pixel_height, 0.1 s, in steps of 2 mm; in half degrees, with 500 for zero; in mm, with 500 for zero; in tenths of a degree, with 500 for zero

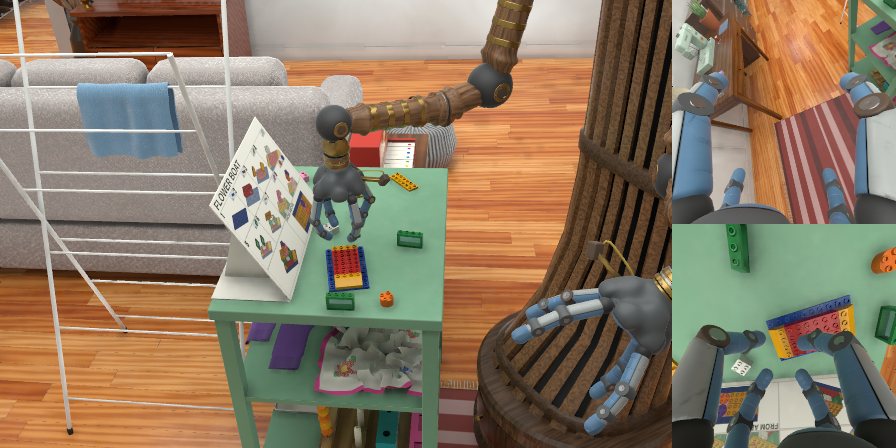R -55 1024 1461, 1 100 -1, -86 0 -52, 68, tips 0 -49 179, 39 0 179, 0 39 179, -38 0 179. L 287 827 789, -75 65 -7, -16 -8 98, 195, tips 0 110 179, 110 0 179, 0 -110 179, -110 0 179. Base. Camera 1869, -4 57 82, 100 7 0

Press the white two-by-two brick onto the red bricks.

R341225422500490500482t500512500i494500500m500493500r506500500 L563363521 B500500500
